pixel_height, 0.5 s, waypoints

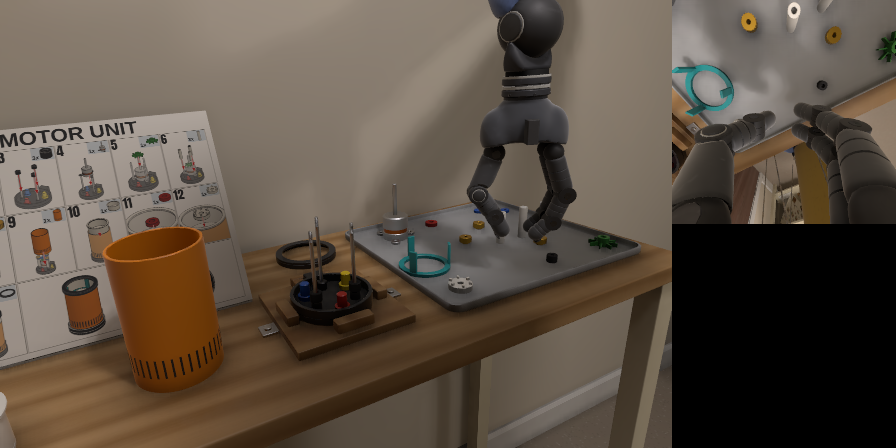R 250 225 606, 1 100 -1, 99 -1 -14, 22, tips 0 -22 176, 15 22 178, -15 22 178. Base. Camera 307, -2 32 95, 100 7 0

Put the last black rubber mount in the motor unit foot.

R557233053500443500501t500499500i500500500m500500500 B500500500
